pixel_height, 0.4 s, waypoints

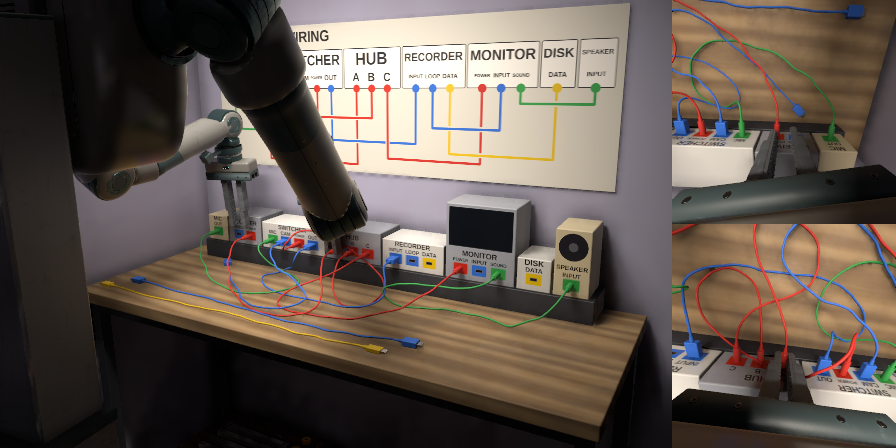R -18 430 1474, 12 97 23, -84 -3 54, 11. L -264 395 1625, 6 99 11, -93 2 37, 24. Base. Camera 515, -1 24 97, 100 3 0

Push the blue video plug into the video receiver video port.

R333247084501500499489 L227221117508463494500 B500500500
